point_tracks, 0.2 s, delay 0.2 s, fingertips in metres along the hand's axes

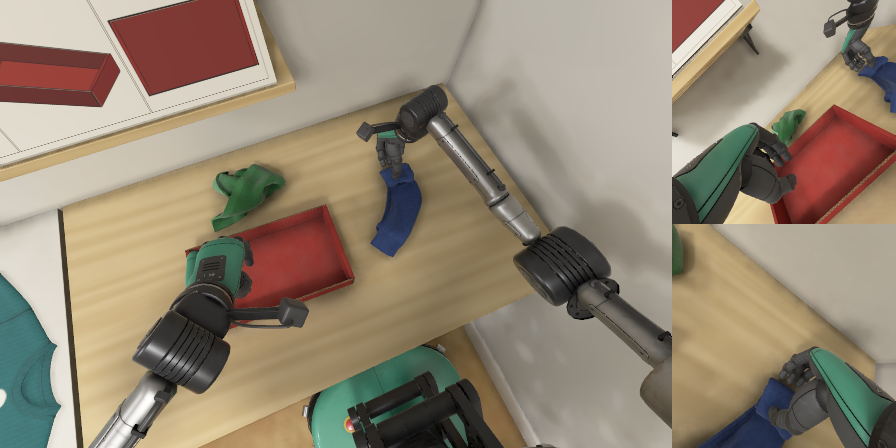R 129 -135 746, 13 67 73, -29 -68 67, 42, tips 15 19 124, 21 75 126, 4 76 125, -13 76 121, -28 77 109. L -146 78 506, -1 31 95, 17 94 -30, 18, tips 15 -30 124, 21 -63 125, 4 -63 125, -13 -64 122, -28 -66 109. Base. Camera 676, 0 -38 -93
0: (389.2, 120.9, 0.658)
1: (394.6, 174.0, 0.725)
2: (384.0, 159.5, 0.766)
3 thumb: (0.015, 0.019, 0.124)
4 index: (0.021, 0.075, 0.126)
5 middle: (0.004, 0.076, 0.125)
6 ring: (-0.013, 0.076, 0.121)
7 little: (-0.028, 0.077, 0.109)
10: (219.9, 255.4, 0.392)
11: (245.9, 282.8, 0.501)
12: (243.8, 259.6, 0.512)
13 thumb: (0.015, -0.030, 0.124)
14 index: (0.021, -0.063, 0.125)
15 middle: (0.004, -0.063, 0.125)
16 ring: (-0.013, -0.064, 0.122)
17 little: (-0.028, -0.066, 0.109)
base: (0.000, 0.000, 0.000)

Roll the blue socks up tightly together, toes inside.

0: (388.4, 125.8, 0.669)
1: (393.8, 177.6, 0.737)
2: (383.4, 163.0, 0.778)
7 little: (-0.028, 0.078, 0.109)
10: (219.9, 255.4, 0.392)
11: (245.9, 282.7, 0.501)
12: (243.8, 259.6, 0.512)
13 thumb: (0.016, -0.030, 0.124)
15 middle: (0.005, -0.064, 0.125)
16 ring: (-0.013, -0.063, 0.121)
17 little: (-0.028, -0.066, 0.110)
